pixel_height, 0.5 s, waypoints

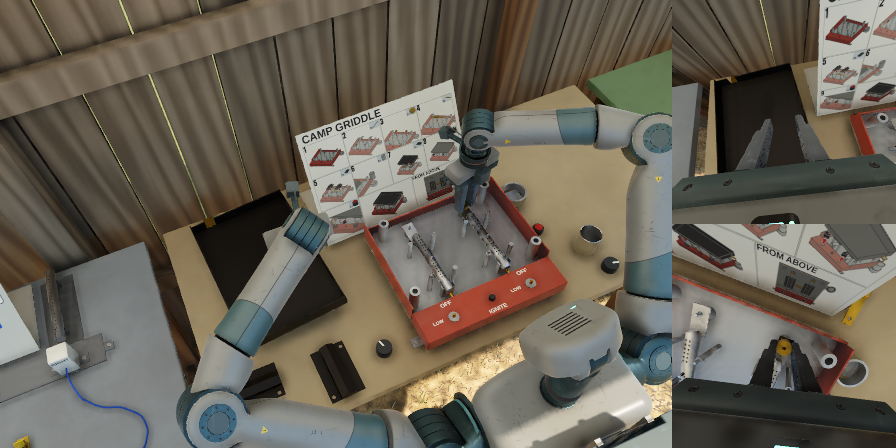R 263 1167 873, 1 100 -1, 81 0 59, 24. L -151 1044 709, -22 82 53, 93 0 37, 41. Base. Camera 1239, -4 82 58, 100 5 0

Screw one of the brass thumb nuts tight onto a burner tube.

R461202072502643499495 L289234194500500500500 B500500500
